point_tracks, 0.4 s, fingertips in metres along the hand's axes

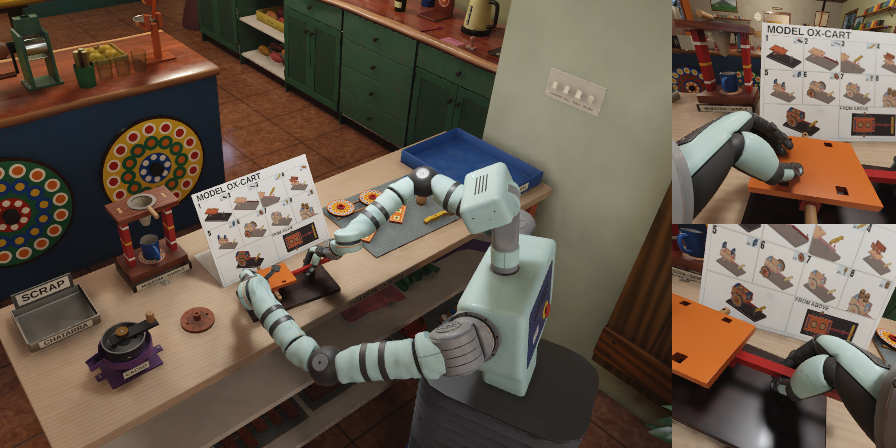R -89 149 1840, -42 86 30, -42 -48 77, 0, tips 13 35 104, 18 45 105, 4 49 104. L -219 161 1741, 38 17 91, 83 37 -42, 20, tips 13 -23 105, 18 -55 105, 4 -56 105. Base. Camera 2088, 4 -80 -60
0: (322.2, 238.2, 1.803)
1: (307.4, 272.8, 1.832)
2: (304.9, 269.3, 1.847)
3 thumb: (0.013, 0.035, 0.104)
4 index: (0.018, 0.045, 0.105)
5 middle: (0.004, 0.049, 0.104)
10: (238.7, 274.5, 1.632)
11: (265.7, 281.0, 1.733)
12: (255.0, 275.4, 1.750)
13 thumb: (0.013, -0.023, 0.105)
14 index: (0.018, -0.055, 0.105)
15 middle: (0.004, -0.056, 0.105)
base: (0.000, 0.000, 0.000)

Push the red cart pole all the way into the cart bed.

0: (322.8, 239.2, 1.809)
1: (307.0, 273.7, 1.834)
2: (304.5, 270.2, 1.850)
3 thumb: (0.013, 0.038, 0.103)
4 index: (0.018, 0.045, 0.104)
10: (238.6, 276.0, 1.637)
11: (266.2, 282.9, 1.737)
12: (254.7, 277.0, 1.755)
14 index: (0.018, -0.056, 0.106)
15 middle: (0.002, -0.062, 0.108)
